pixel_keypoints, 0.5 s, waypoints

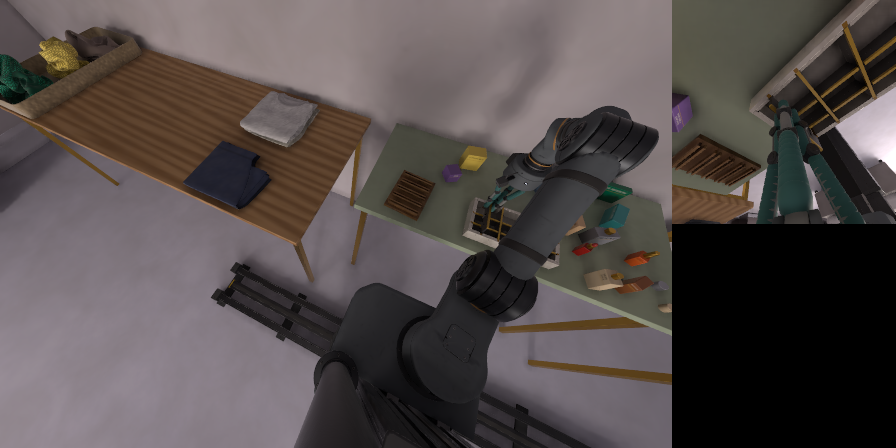R 560 -66 809, -3 52 85, 90 39 -20, 11. Base. Camera 753, 0 -46 -89

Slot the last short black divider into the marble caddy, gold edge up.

R672446517648474518652476521 B500500500
